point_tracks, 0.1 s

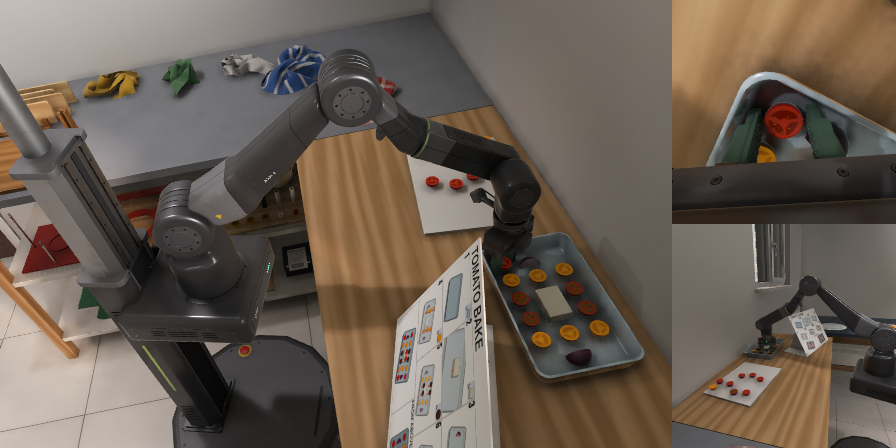R 366 85 1145, 12 70 71, 74 -54 40, 40. Base. Camera 938, -13 -70 -71
0: (508.7, 223.5, 1.060)
1: (494.1, 269.5, 1.133)
2: (510.8, 254.0, 1.157)
base: (0.000, 0.000, 0.000)

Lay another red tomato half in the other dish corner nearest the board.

0: (509.5, 216.2, 1.047)
1: (493.6, 264.2, 1.119)
2: (512.5, 246.7, 1.146)
